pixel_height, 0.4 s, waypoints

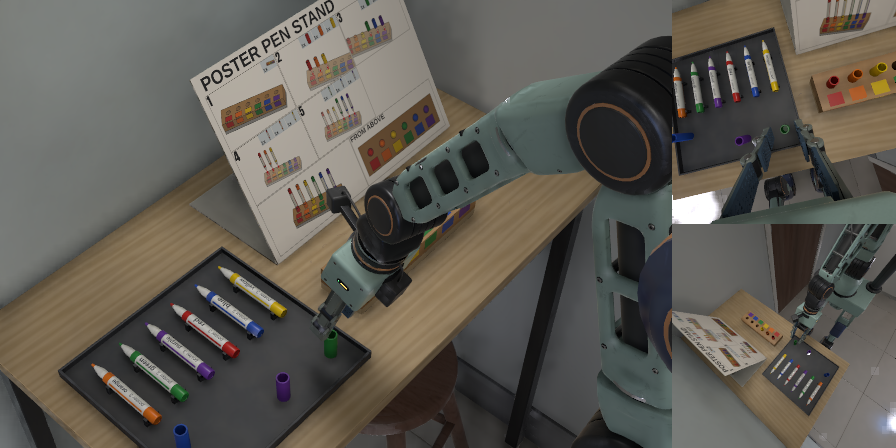R 3 973 784, -26 94 23, 67 0 75, 38. Camera 1067, 0 72 70, 100 0 0

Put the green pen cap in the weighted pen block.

R335332057499500500500
